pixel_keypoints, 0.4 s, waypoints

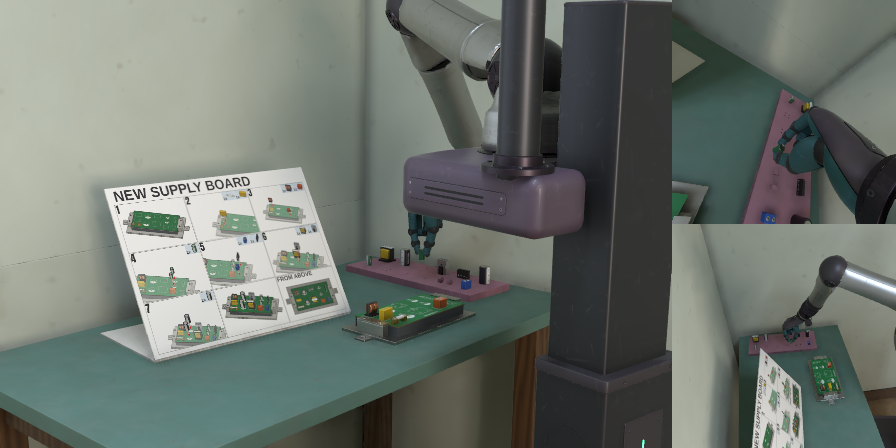R 178 51 1913, -5 98 17, -59 -17 79, 1, tips 15 35 125, 16 59 126, 6 44 69, -10 41 62, -22 40 55. Base. Camera 513, 0 -98 -20

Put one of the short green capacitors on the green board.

R587456466581545469582542468t501506499i501495498m500500500r500500500l501500501 B500500500
